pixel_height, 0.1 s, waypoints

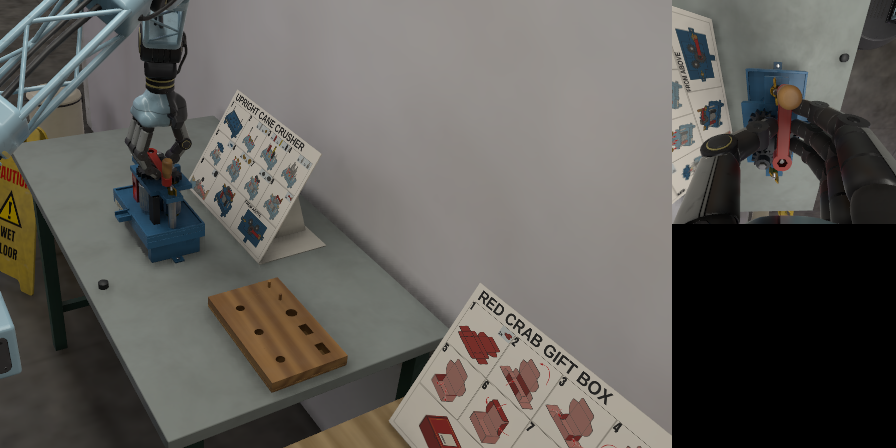R -323 750 1432, -3 100 -2, -84 -4 -54, 12, tips 0 -19 174, 30 17 177, 0 17 177, -30 17 177. Base. Camera 973, 5 52 85, 100 -10 0

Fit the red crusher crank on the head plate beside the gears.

R159164221500501500488t500518492i500489496m500490497r500491497 B500500500
